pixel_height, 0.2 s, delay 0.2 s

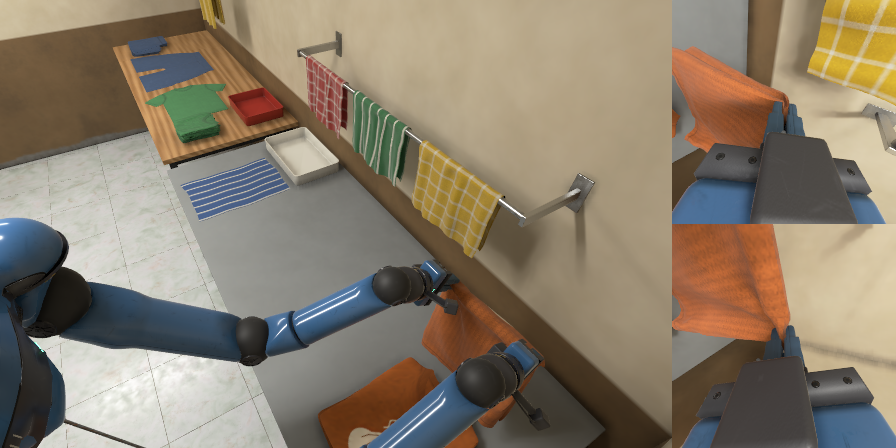R 387 746 374, 72 53 45, 45 -85 28, 8. L 264 746 570, 72 53 45, 45 -85 28, 8. Base. Camera 1133, -1 70 72, 100 1 0

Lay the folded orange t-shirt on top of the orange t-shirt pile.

R532358382500500500496 L450281381500500500498 B500500500
